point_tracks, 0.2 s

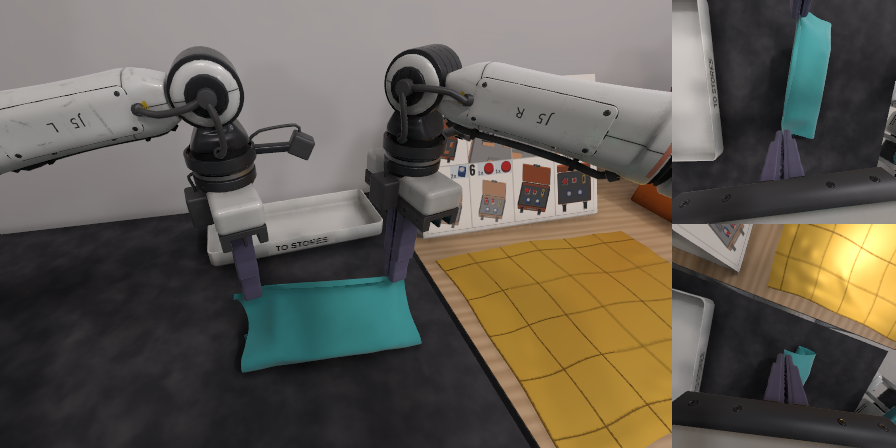R 87 67 478, 0 82 58, 42 52 -74, 2. L -116 86 448, 1 81 58, 42 53 -74, 2. Base. Camera 418, 0 -81 -59
0: (404.8, 198.2, 0.409)
1: (390.2, 264.4, 0.486)
2: (398.6, 273.8, 0.470)
10: (233.6, 213.1, 0.378)
11: (251.8, 291.6, 0.440)
12: (248.2, 280.8, 0.456)
base: (0.000, 0.000, 0.000)

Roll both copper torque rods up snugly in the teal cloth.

0: (396.6, 213.3, 0.446)
1: (384.1, 271.4, 0.526)
2: (391.9, 280.8, 0.509)
10: (240.2, 227.6, 0.417)
11: (256.2, 297.4, 0.479)
12: (252.5, 286.7, 0.496)
